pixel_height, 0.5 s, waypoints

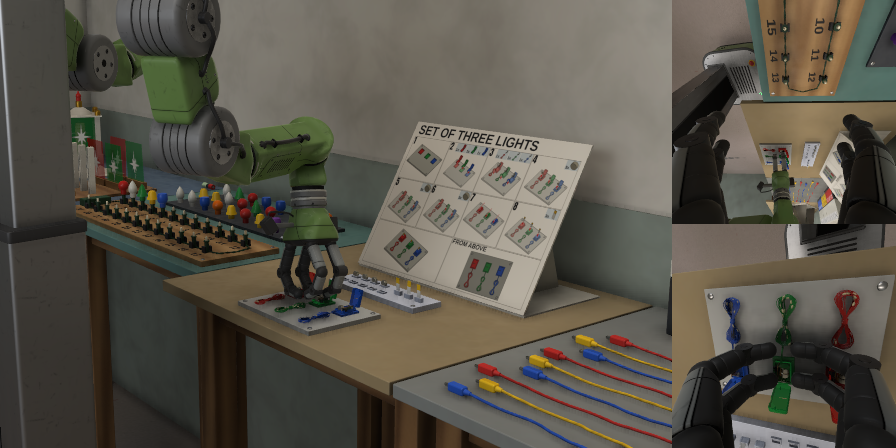R -38 471 1575, 4 97 -24, -59 22 77, 13, tips 18 -14 131, 18 15 131, -18 15 131, -18 -15 131. L -264 289 1929, 21 93 -31, 82 1 57, 126, tips 18 74 147, 18 -74 147, -18 -74 147, -18 74 147. Base. Camera 489, 0 21 98, 100 0 0

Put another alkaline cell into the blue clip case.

R312281047500500500501t500500500i500500500m500500500r500500500 L198155201 B500500500
